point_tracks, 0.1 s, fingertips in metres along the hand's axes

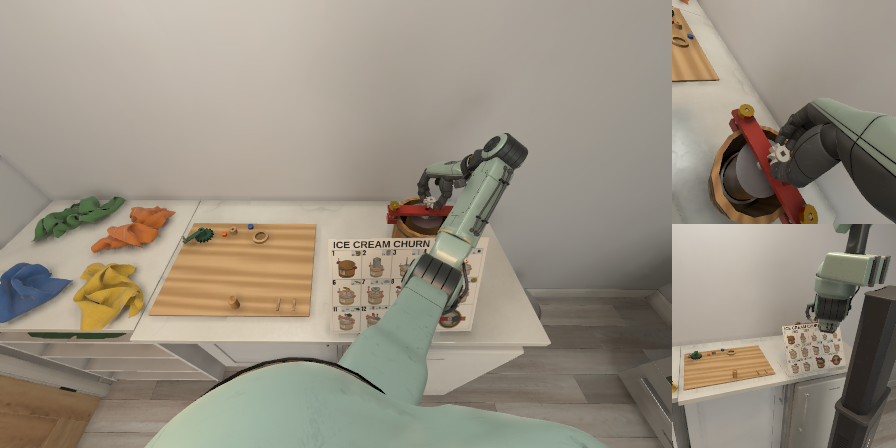R 303 -79 817, 0 67 75, -48 -66 59, 30, tips 19 31 149, 31 79 150, 8 79 149, -13 51 68. Base. Head -25 49. Camera 791, 0 -66 -75
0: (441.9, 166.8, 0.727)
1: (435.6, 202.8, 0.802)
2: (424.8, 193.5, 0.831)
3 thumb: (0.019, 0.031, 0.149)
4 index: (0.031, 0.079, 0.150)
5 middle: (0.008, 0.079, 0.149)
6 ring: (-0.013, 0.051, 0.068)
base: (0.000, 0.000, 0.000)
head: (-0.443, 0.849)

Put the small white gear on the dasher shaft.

0: (440.9, 169.4, 0.734)
1: (433.2, 203.5, 0.814)
2: (425.7, 196.9, 0.834)
3 thumb: (0.021, 0.046, 0.145)
4 index: (0.030, 0.070, 0.148)
5 middle: (0.007, 0.074, 0.147)
head: (-0.442, 0.849)
